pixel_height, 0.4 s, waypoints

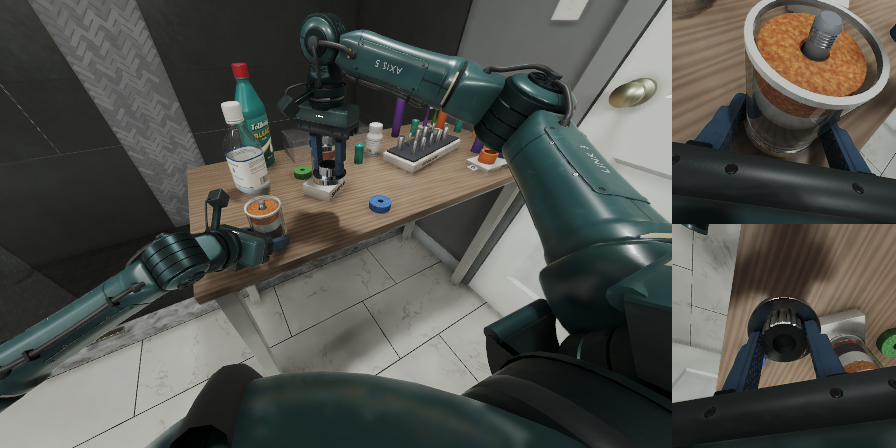R -15 229 442, 1 100 0, -86 1 52, 42. L -150 354 355, 31 55 78, 93 -2 -36, 72. Base. Head -23 42. Camera 372, 0 67 74, 100 0 0

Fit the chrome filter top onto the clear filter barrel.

R281173153500499501489 L268235019500500500490 B500500500
